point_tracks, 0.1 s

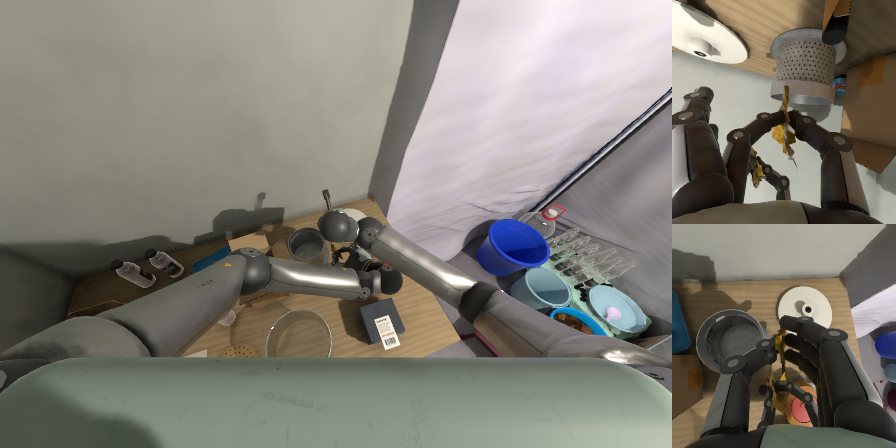R -12 -12 755, -5 -8 100, 94 -33 2, 0, tips 0 -7 144, 23 4 145, 0 7 146, -23 6 145. L 7 101 784, -56 -20 80, -72 60 -36, 0, tips 0 11 144, 23 -83 143, 0 -3 144, -23 -87 141. Base. Head 0 54. Camera 850, 0 -58 -82
0: (332.7, 222.0, 0.635)
1: (328.6, 220.5, 0.755)
2: (334.2, 218.5, 0.755)
3: (0.000, -0.007, 0.144)
4: (0.023, 0.004, 0.145)
5: (0.000, 0.007, 0.146)
6: (-0.023, 0.006, 0.145)
10: (359.4, 263.9, 0.688)
11: (335.1, 253.7, 0.781)
12: (339.2, 250.1, 0.788)
13: (0.000, 0.011, 0.144)
14: (0.023, -0.083, 0.143)
15: (0.000, -0.003, 0.144)
16: (-0.023, -0.087, 0.141)
base: (0.000, 0.000, 0.000)
head: (0.000, 0.951)

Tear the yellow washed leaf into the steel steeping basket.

0: (336.1, 209.4, 0.641)
1: (331.5, 209.8, 0.761)
2: (337.0, 207.9, 0.761)
3: (0.000, 0.009, 0.136)
4: (0.023, -0.002, 0.143)
5: (0.000, -0.007, 0.140)
6: (-0.023, -0.002, 0.142)
10: (356.9, 269.2, 0.667)
11: (333.1, 257.8, 0.762)
12: (337.0, 253.5, 0.767)
13: (0.000, -0.006, 0.135)
14: (0.023, -0.077, 0.145)
15: (0.000, 0.021, 0.129)
16: (-0.023, -0.082, 0.143)
